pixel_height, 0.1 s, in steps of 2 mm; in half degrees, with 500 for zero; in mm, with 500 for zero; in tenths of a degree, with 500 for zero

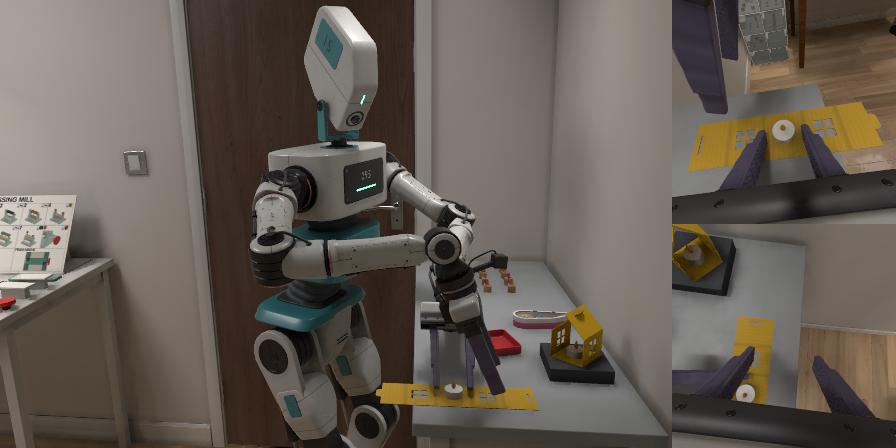R 271 508 939, 37 93 -7, -19 0 -98, 92. L 215 574 1026, -10 73 -68, -99 0 14, 54. Base. Camera 1416, -1 23 97, 100 4 0

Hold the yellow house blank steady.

R493372448502498514500 L452378421491501502500 B500500500
